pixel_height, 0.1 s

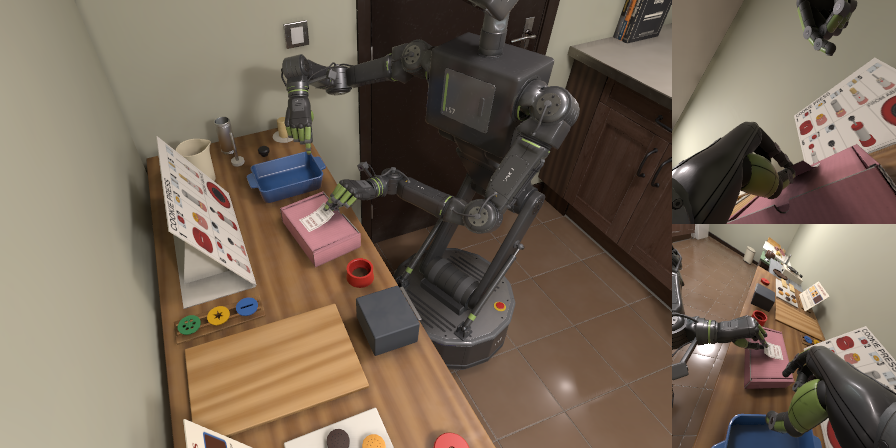R -121 752 1152, 7 99 -9, -2 -9 -100, 35, tips 15 12 125, 15 82 125, 6 43 74, -10 40 66, -21 39 60. L -69 860 984, -75 47 -47, 33 88 34, 0, tips 17 -38 123, 18 -49 125, 6 -45 63, -10 -43 56, -22 -42 51. Base. Camera 942, -4 68 73, 100 6 0

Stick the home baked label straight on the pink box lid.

R308143190500500500499t500500500m499500500r500500500l500500500 L328209075498500502500t502493498i500509496m500500500r500500500l500500500 B500500500
